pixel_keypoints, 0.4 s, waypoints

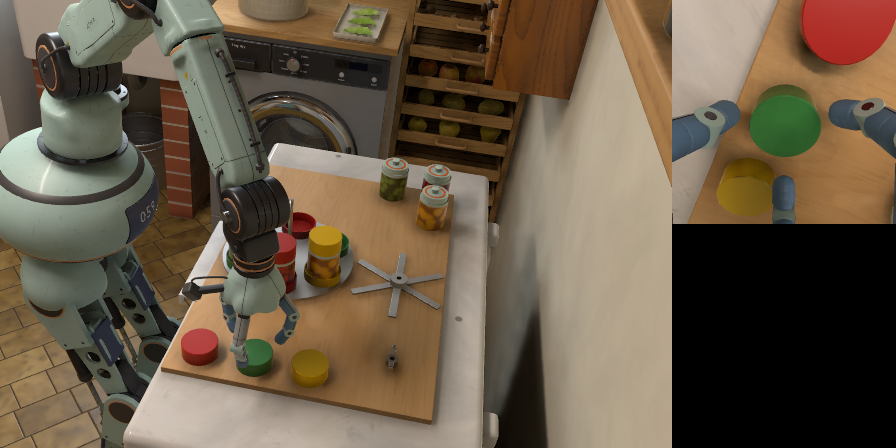R -130 180 1135, -8 81 59, 25 -55 79, 69, tips 0 -42 146, 37 21 146, -37 21 146. Base. Camera 885, 8 -81 -59

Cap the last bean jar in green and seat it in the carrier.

R418608517408719520425667513t500506500i495497500m505497500 B500500500
